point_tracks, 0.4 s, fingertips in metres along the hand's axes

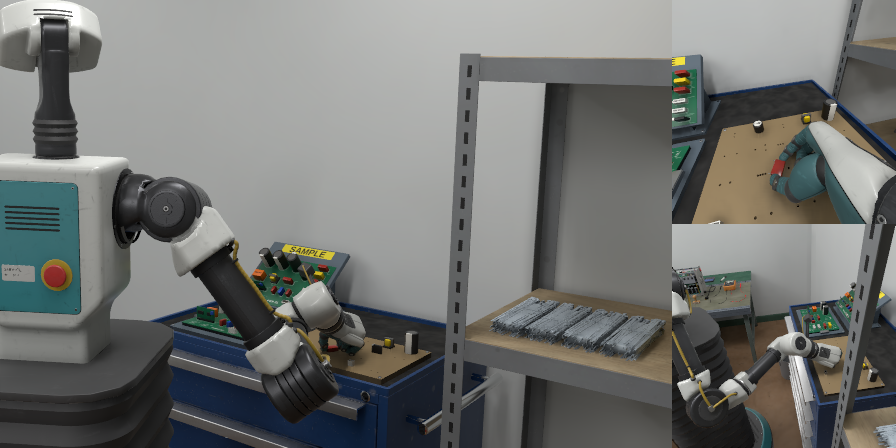R -5 261 1806, -30 65 70, 90 -7 44, 11, tips 16 28 125, 15 64 126, 6 44 66, -10 41 59, -22 41 53. Base. Camera 590, 3 -98 -18
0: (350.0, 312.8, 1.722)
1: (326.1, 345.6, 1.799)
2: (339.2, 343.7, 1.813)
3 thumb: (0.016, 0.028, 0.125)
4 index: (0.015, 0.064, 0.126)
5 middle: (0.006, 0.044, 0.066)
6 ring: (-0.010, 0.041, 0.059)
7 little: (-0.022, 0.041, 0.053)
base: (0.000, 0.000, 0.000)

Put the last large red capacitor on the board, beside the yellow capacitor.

0: (350.1, 305.3, 1.726)
1: (328.2, 339.5, 1.803)
2: (336.4, 338.2, 1.812)
3 thumb: (0.016, 0.037, 0.123)
4 index: (0.016, 0.056, 0.124)
5 middle: (0.006, 0.045, 0.064)
6 ring: (-0.010, 0.042, 0.057)
7 little: (-0.021, 0.041, 0.053)
